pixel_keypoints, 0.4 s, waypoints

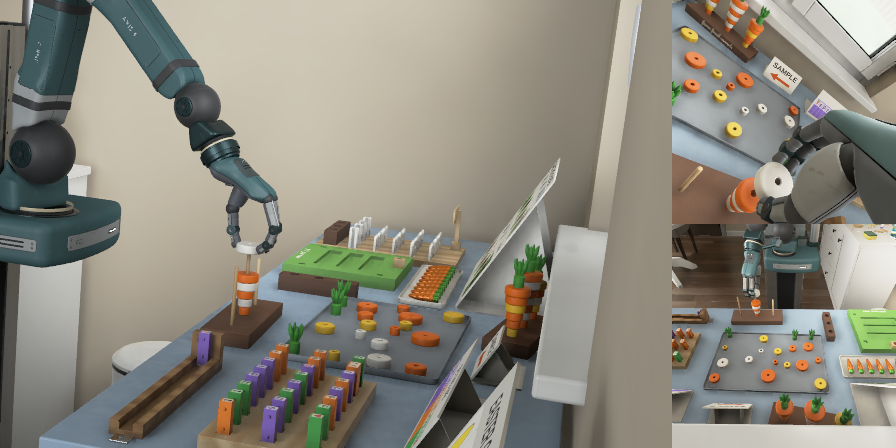R -139 30 1816, -10 98 18, 87 17 -46, 36, tips 15 22 124, 23 72 125, 6 73 125. Base. Camera 515, 10 -98 -18

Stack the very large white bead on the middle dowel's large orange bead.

R420421500404526499424533502t501512498i499494499m500494498 B500500500
